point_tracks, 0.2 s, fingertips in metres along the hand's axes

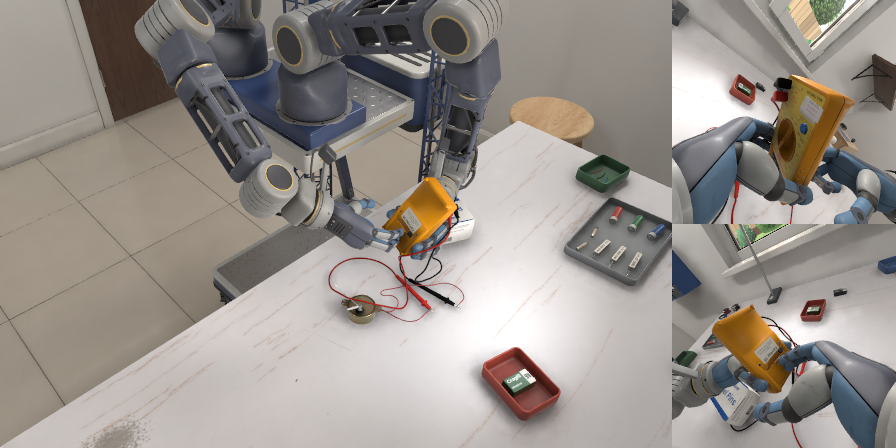R 80 -7 1006, 62 -13 77, 58 74 -34, 58, tips 12 4 104, 20 74 106, 5 74 105, -9 34 55. L 120 11 1004, -85 31 -42, -49 -75 44, 65, tips 7 0 104, 17 -78 106, 4 -77 105, -10 -77 102. Camera 791, -1 -76 -66
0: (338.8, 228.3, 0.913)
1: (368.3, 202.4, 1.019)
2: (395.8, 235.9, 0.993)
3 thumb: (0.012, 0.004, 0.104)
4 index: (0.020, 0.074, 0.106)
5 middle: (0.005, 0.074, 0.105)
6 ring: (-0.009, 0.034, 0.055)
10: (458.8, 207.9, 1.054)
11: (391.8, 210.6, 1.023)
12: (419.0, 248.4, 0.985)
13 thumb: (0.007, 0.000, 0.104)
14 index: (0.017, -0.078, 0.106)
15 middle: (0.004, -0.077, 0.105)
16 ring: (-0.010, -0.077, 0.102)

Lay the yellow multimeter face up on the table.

0: (336.9, 228.8, 0.899)
1: (364.9, 200.3, 1.006)
2: (394.6, 235.5, 0.980)
4 index: (0.022, 0.079, 0.106)
5 middle: (0.005, 0.076, 0.105)
6 ring: (-0.009, 0.034, 0.056)
10: (455.9, 208.6, 1.051)
11: (390.8, 214.0, 1.016)
12: (412.9, 245.3, 0.985)
13 thumb: (0.013, -0.036, 0.100)
14 index: (0.017, -0.060, 0.107)
15 middle: (0.004, -0.066, 0.105)
16 ring: (-0.010, -0.071, 0.102)
